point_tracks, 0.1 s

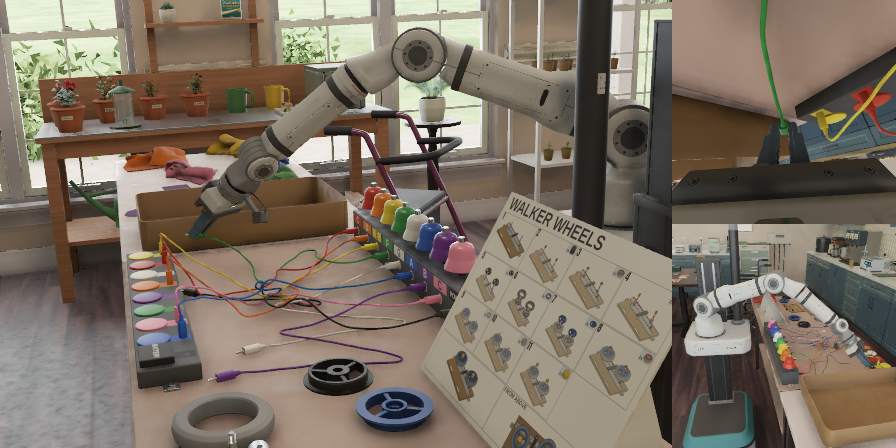R -290 15 1699, -62 64 45, -46 16 -87, 11. Base. Camera 1302, -4 -97 -26
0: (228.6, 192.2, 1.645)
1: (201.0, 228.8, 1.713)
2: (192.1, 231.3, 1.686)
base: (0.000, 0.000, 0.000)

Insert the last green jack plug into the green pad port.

0: (234.0, 174.4, 1.622)
1: (205.3, 216.0, 1.679)
2: (198.1, 215.3, 1.663)
